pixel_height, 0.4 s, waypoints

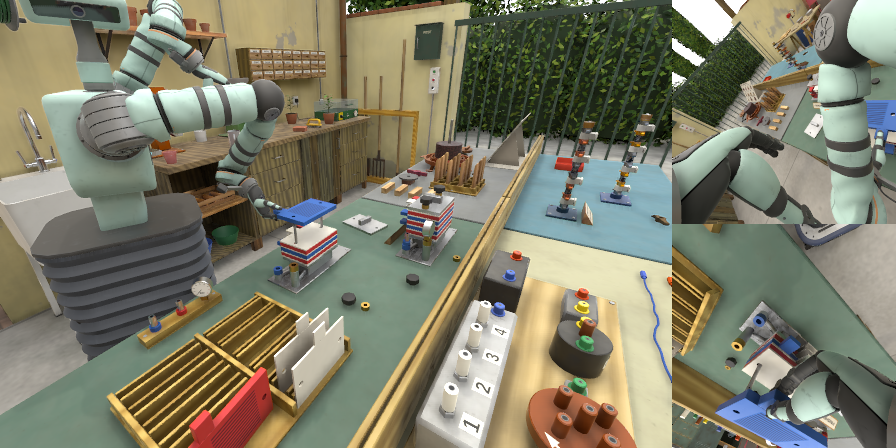R -173 357 825, 82 -4 -57, 16 97 17, 6, tips 11 29 106, 19 46 106, 8 48 107. L -321 85 926, -2 100 1, -86 -1 -52, 81, tips 13 10 103, 18 -89 104, 3 -90 105. Base. Camera 537, -1 44 90, 100 3 0

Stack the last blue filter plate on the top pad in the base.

R279220149502499501494t503529488i498487495m496486492 L221108452 B500500500
